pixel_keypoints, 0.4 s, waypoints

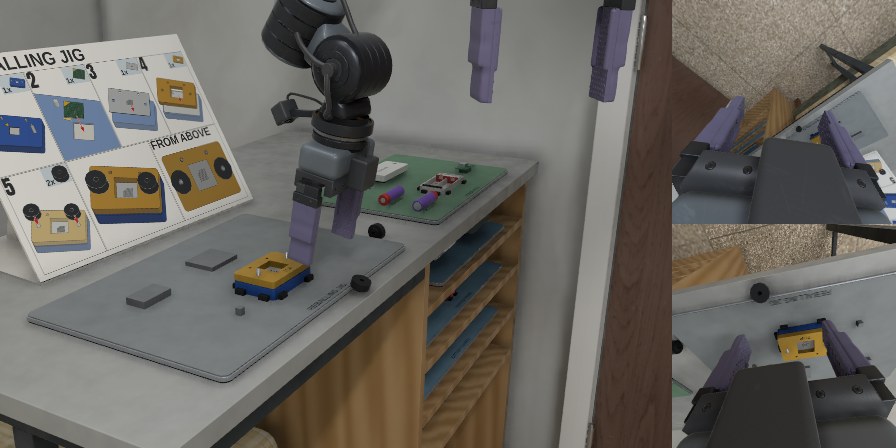R -15 17 917, -15 90 40, -49 28 -83, 91. L 171 -114 636, -2 94 34, -99 3 -14, 94. Camera 382, 0 -95 -32

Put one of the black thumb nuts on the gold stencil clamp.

R556406497536528479515549530 L721102499
